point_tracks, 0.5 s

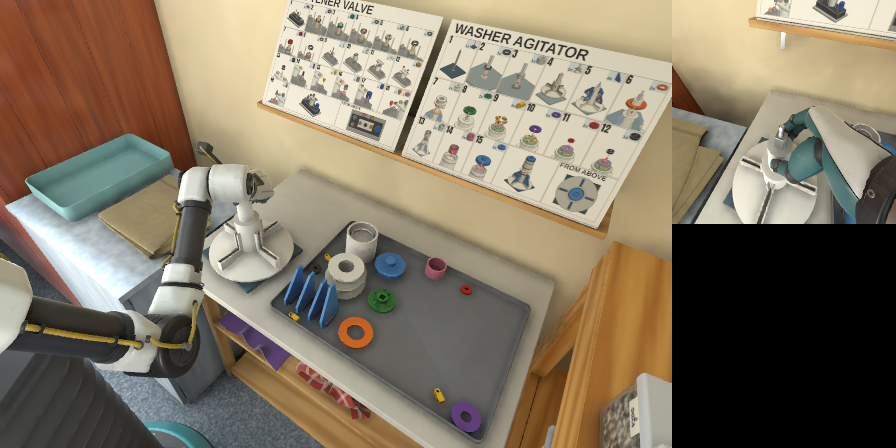R -233 -69 945, -44 40 81, 61 -54 59, 32, tips 15 23 124, 23 70 125, 5 69 125, -10 43 56, -22 42 51. Base. Camera 820, 3 -73 -68
0: (255.5, 171.7, 0.847)
1: (235.3, 200.8, 0.929)
2: (250.5, 190.8, 0.960)
3: (0.015, 0.023, 0.124)
4: (0.023, 0.070, 0.125)
5: (0.005, 0.069, 0.125)
6: (-0.010, 0.043, 0.056)
7: (-0.022, 0.042, 0.051)
base: (0.000, 0.000, 0.000)

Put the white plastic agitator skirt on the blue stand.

0: (255.3, 172.2, 0.848)
1: (234.5, 201.8, 0.928)
2: (251.0, 190.9, 0.961)
3: (0.015, 0.020, 0.124)
4: (0.023, 0.074, 0.126)
5: (0.005, 0.073, 0.125)
6: (-0.010, 0.043, 0.055)
